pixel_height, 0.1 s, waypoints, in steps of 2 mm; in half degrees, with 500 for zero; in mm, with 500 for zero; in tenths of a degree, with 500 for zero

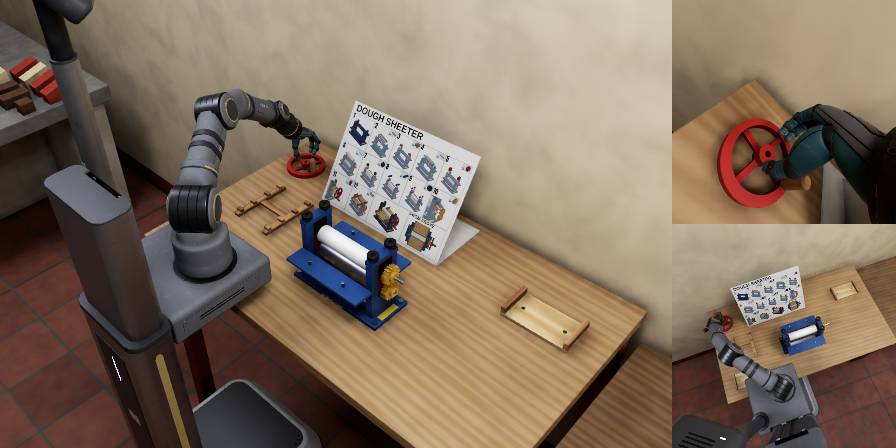R -131 1165 1756, 0 100 0, 73 0 68, 40, tips 13 13 104, 18 66 105, 3 66 105. Base. Camera 2015, -2 64 77, 100 3 0

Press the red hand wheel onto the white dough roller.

R304153425501500501501t500500500i500500500m500500500
